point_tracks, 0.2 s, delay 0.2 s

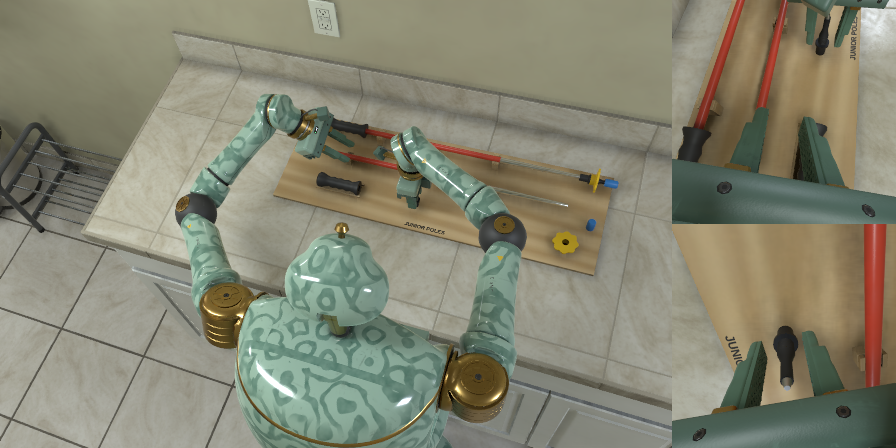R 191 -66 1712, 14 48 87, 32 -85 42, 34. L 24 -176 1700, 78 38 50, -30 93 -23, 30. Base. Camera 1523, -13 -48 -87
0: (411.7, 168.7, 1.608)
1: (410.6, 205.1, 1.701)
2: (416.8, 186.5, 1.723)
10: (305.1, 127.8, 1.639)
11: (342.0, 159.2, 1.694)
12: (348.1, 140.6, 1.705)
base: (0.000, 0.000, 0.000)

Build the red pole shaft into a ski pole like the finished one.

0: (412.0, 168.5, 1.606)
1: (412.9, 199.1, 1.706)
2: (415.2, 192.2, 1.714)
10: (305.2, 127.8, 1.639)
11: (342.1, 159.2, 1.694)
12: (348.2, 140.7, 1.705)
